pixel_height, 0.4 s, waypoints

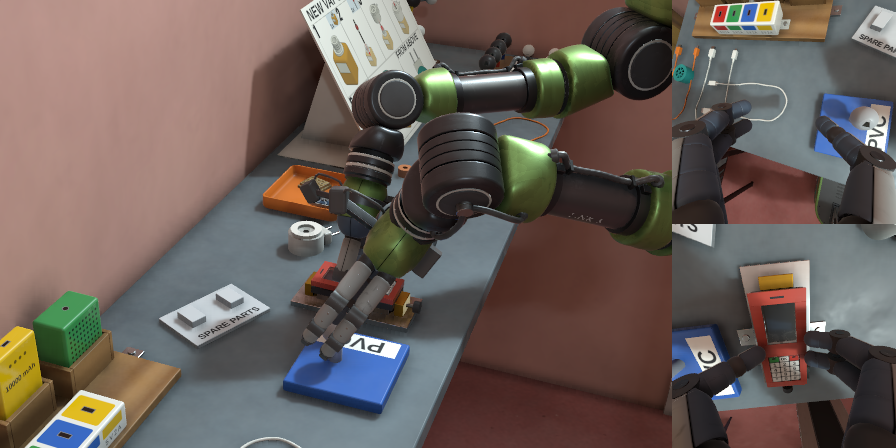R 45 674 1047, -2 100 5, 35 -5 93, 38, tips 0 -27 129, 12 28 131, -12 28 131. L 9 574 804, -56 82 -13, 21 29 93, 70, tips 0 44 144, 12 -43 145, -12 -43 145. Camera 712, 1 49 87, 100 -2 0

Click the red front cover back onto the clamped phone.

R357281034500500500485t500509496i500492497m500492497 L330325138500500500499t500500500i500501499m500501499
